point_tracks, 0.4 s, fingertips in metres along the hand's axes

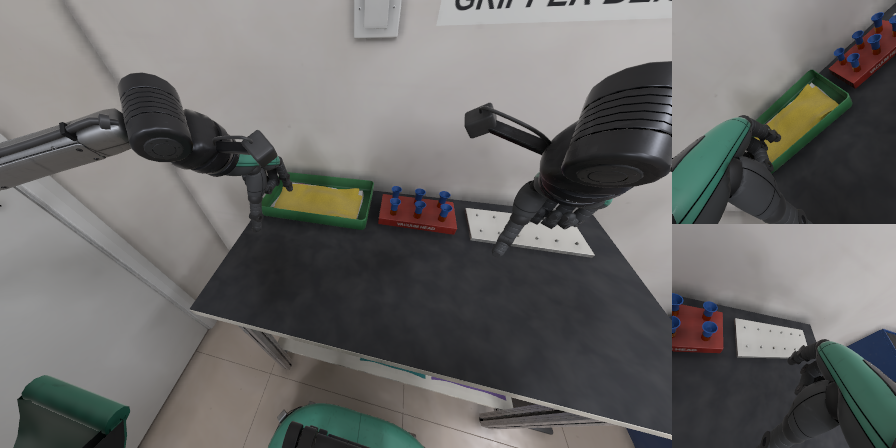R 284 8 353, 5 69 72, 76 -50 42, 72, tips 15 -13 123, 15 105 123, 6 44 74, -10 40 66, -21 39 60. L -116 -38 425, 5 69 73, -36 69 -63, 71, tips 15 12 123, 15 -104 124, 6 -43 74, -10 -40 66, -21 -39 60. Base. Head 14 35. Camera 446, -5 -68 -73
0: (569.4, 159.8, 0.266)
1: (502.3, 243.6, 0.333)
2: (527.2, 213.8, 0.372)
3 thumb: (0.015, -0.013, 0.123)
4 index: (0.015, 0.105, 0.123)
5 middle: (0.006, 0.044, 0.074)
6 ring: (-0.010, 0.040, 0.066)
7 little: (-0.021, 0.039, 0.060)
10: (253.9, 142.9, 0.337)
11: (259.9, 219.1, 0.396)
12: (285.4, 188.5, 0.453)
13 thumb: (0.015, 0.012, 0.123)
14 index: (0.015, -0.104, 0.124)
15 middle: (0.006, -0.043, 0.074)
16 ring: (-0.010, -0.040, 0.066)
17 little: (-0.021, -0.039, 0.060)
base: (0.000, 0.000, 0.000)
head: (0.248, 0.619)

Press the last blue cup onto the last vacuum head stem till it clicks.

done
